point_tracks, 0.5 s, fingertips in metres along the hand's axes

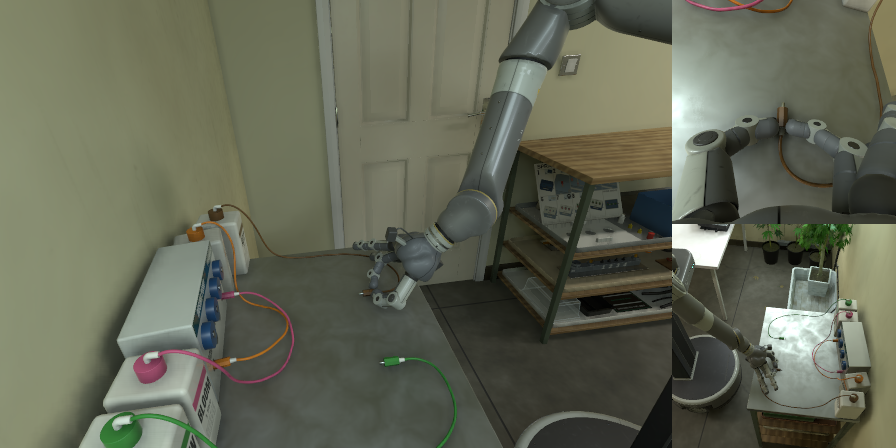R 81 148 775, -67 64 38, -12 -60 79, 8, tips 0 -18 158, 30 123 158, 0 12 160, -30 123 158. Camera 509, -6 -88 -47
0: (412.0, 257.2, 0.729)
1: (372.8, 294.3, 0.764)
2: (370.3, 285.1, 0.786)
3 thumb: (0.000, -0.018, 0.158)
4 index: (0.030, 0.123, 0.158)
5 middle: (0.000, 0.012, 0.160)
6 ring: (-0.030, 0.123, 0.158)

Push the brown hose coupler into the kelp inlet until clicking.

0: (409.9, 243.5, 0.711)
1: (369.3, 280.9, 0.748)
2: (367.4, 274.3, 0.764)
3 thumb: (0.000, -0.013, 0.156)
4 index: (0.030, 0.110, 0.168)
5 middle: (0.000, 0.004, 0.156)
6 ring: (-0.030, 0.111, 0.167)
